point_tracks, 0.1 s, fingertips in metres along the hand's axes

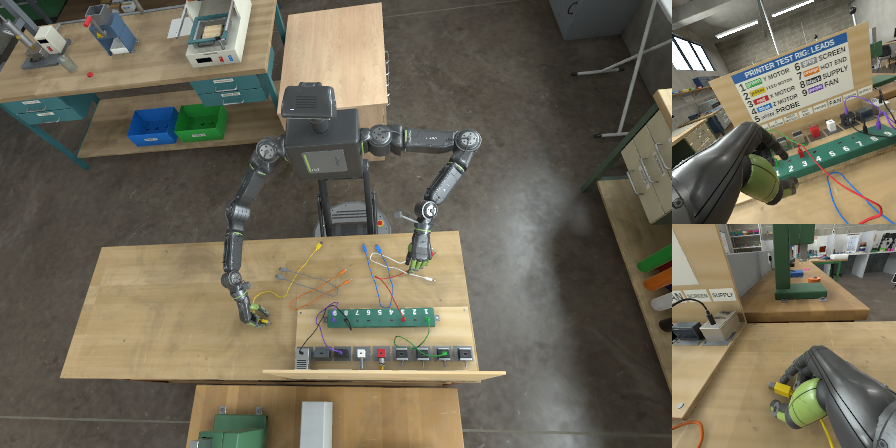R -300 401 1512, 72 44 54, -24 88 -40, 14, tips 15 26 124, 15 67 126, 7 44 71, -10 41 63, -22 40 57. L 271 160 1341, -20 73 65, -1 -66 75, 15, tips 15 -25 125, 15 -68 126, 6 -44 74, -10 -40 66, -21 -39 59. Base. Camera 1492, -15 -43 -89
0: (239.0, 309.5, 1.447)
1: (265.0, 314.4, 1.518)
2: (262.4, 322.4, 1.505)
3 thumb: (0.015, 0.026, 0.124)
4 index: (0.015, 0.067, 0.126)
5 middle: (0.007, 0.044, 0.071)
6 ring: (-0.010, 0.041, 0.063)
7 little: (-0.022, 0.040, 0.057)
10: (419.1, 243.4, 1.263)
11: (406.9, 262.3, 1.354)
12: (408.5, 269.5, 1.327)
13 thumb: (0.015, -0.025, 0.125)
14 index: (0.015, -0.068, 0.126)
15 middle: (0.006, -0.044, 0.074)
16 ring: (-0.010, -0.040, 0.066)
17 little: (-0.021, -0.039, 0.059)
base: (0.000, 0.000, 0.000)

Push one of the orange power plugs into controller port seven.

0: (235.6, 308.3, 1.431)
1: (262.0, 313.4, 1.502)
2: (259.4, 321.3, 1.489)
3 thumb: (0.015, 0.027, 0.124)
5 middle: (0.006, 0.044, 0.073)
6 ring: (-0.010, 0.041, 0.065)
7 little: (-0.021, 0.040, 0.058)
10: (403.2, 246.3, 1.282)
11: (394.4, 264.4, 1.375)
12: (396.1, 270.8, 1.353)
13 thumb: (0.015, -0.029, 0.125)
14 index: (0.015, -0.064, 0.126)
